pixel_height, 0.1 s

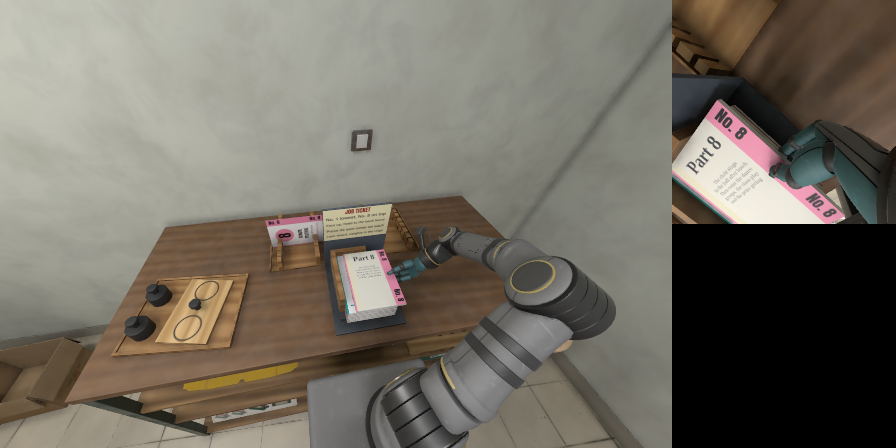R 175 603 426, -96 28 -8, 28 96 2, 1, tips 13 32 104, 18 46 106, 5 47 105. Base. Camera 695, 0 67 74, 100 0 0

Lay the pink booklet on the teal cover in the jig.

R390273092500500500501t501499500i500501500m502501500 B500500500
